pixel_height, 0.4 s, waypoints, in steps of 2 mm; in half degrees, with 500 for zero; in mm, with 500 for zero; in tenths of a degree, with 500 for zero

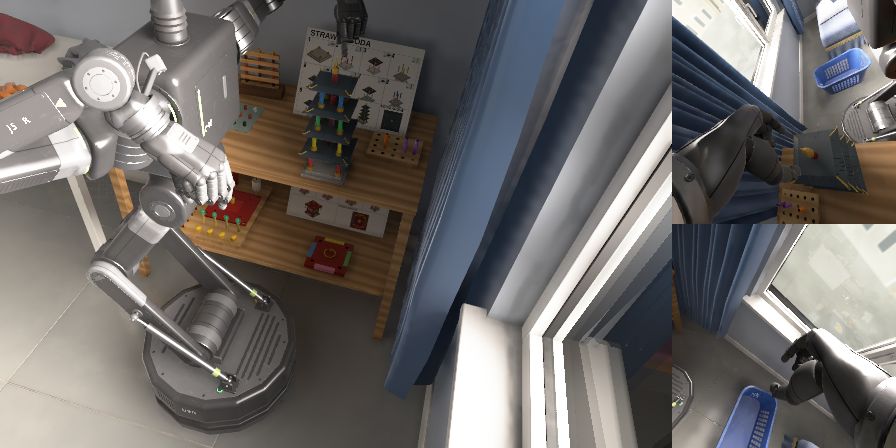R -162 527 575, 0 100 0, 99 0 -16, 23, tips 15 20 125, 15 73 125, 7 44 74, -10 40 66, -22 39 59. L 62 581 1272, -1 100 -3, -17 2 99, 39, tips 15 -10 125, 15 -84 126, 7 -43 73, -10 -39 63, -21 -40 57. Base. Camera 1757, 6 70 71, 100 -8 0

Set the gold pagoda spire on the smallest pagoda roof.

R205198615500500500501t500500500i500500500m500500500r500500500l500500500 L372043590500500500503t500501500i500498500m500500500r500500502l500500502 B500500500
